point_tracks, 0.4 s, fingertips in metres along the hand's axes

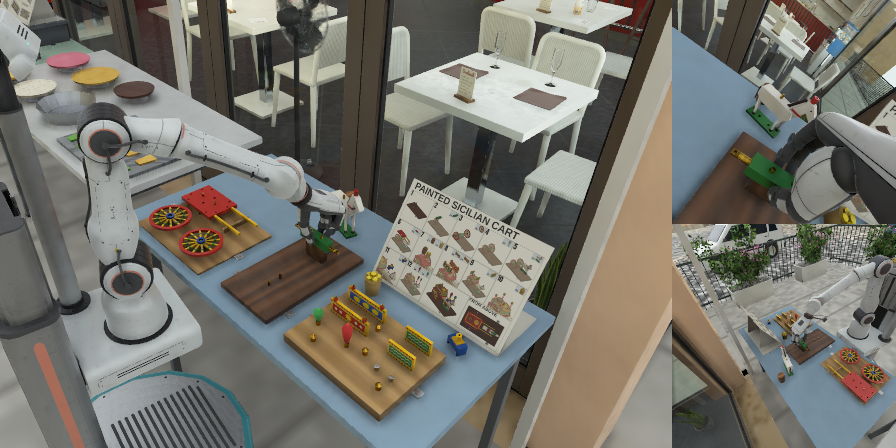R -53 33 1602, -3 80 60, 73 -39 56, 22, tips 22 44 177, 34 87 179, 9 88 177, -14 61 79, -31 59 72. Base. Camera 1048, 3 -81 -59
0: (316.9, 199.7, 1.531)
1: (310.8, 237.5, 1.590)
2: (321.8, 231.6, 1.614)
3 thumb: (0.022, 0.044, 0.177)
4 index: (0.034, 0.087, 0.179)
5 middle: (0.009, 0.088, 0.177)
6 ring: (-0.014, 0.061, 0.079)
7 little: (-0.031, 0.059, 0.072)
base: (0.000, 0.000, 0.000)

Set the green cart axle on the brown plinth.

0: (316.9, 200.2, 1.532)
1: (310.3, 238.3, 1.591)
2: (322.5, 231.8, 1.617)
3 thumb: (0.021, 0.041, 0.177)
4 index: (0.034, 0.090, 0.179)
5 middle: (0.009, 0.090, 0.178)
6 ring: (-0.014, 0.062, 0.079)
7 little: (-0.030, 0.059, 0.073)
